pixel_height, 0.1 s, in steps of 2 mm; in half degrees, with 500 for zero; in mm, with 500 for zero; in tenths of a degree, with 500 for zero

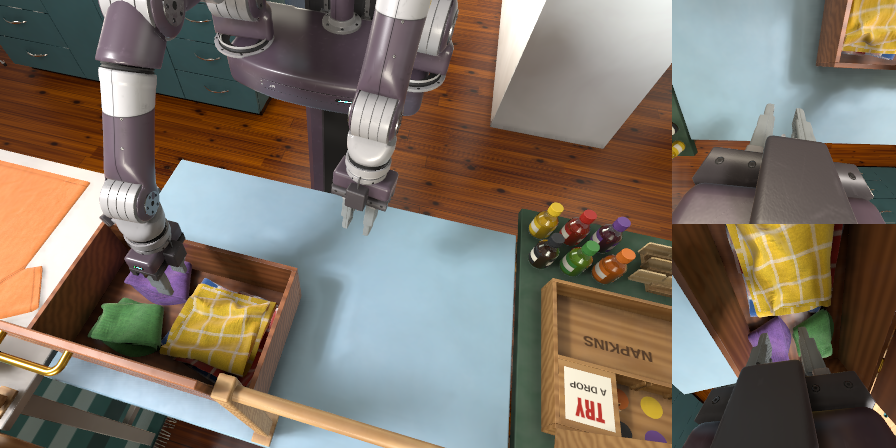R -304 712 339, -3 99 -10, -27 -10 -96, 40. L 48 613 403, -6 99 -14, -92 1 40, 28. Base. Camera 1657, 1 84 55, 100 -1 0

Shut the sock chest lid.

R159272484496500501500 L357221522 B500500500
